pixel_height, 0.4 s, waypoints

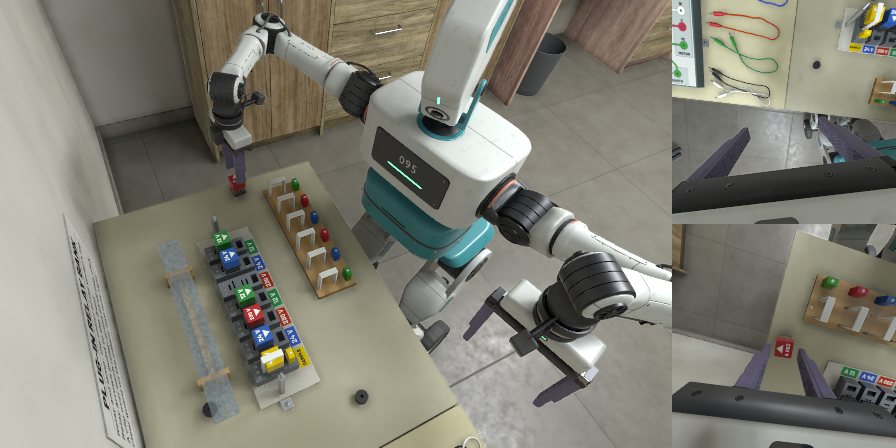R -179 867 808, 0 100 0, 56 0 -83, 50. L 338 674 249, 0 100 0, -67 0 74, 128. Base. Camera 952, 8 80 60, 100 -10 0

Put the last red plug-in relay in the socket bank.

R236181042 B500500500
